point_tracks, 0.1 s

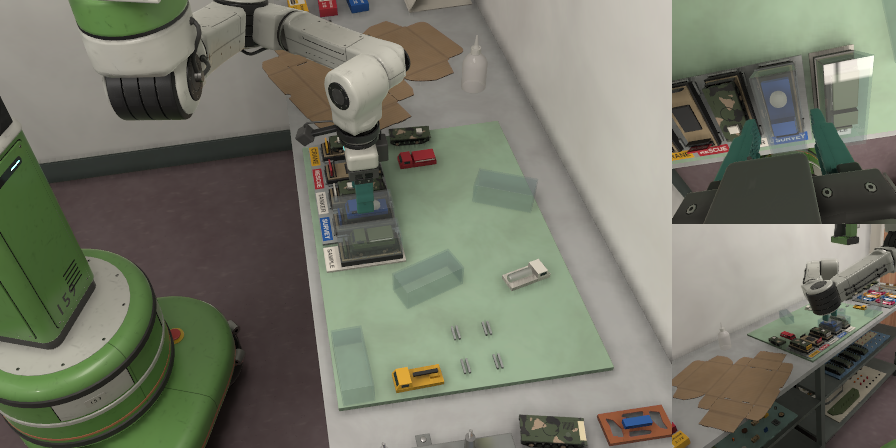R 46 -54 1234, 8 70 71, 12 70 -70, 56. Base. Camera 935, -8 -70 -71
0: (357.8, 138.4, 1.149)
1: (358.4, 177.9, 1.261)
2: (364.7, 207.2, 1.207)
base: (0.000, 0.000, 0.000)

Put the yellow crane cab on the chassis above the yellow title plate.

0: (359.8, 140.0, 1.128)
1: (360.0, 180.0, 1.240)
2: (366.7, 210.0, 1.186)
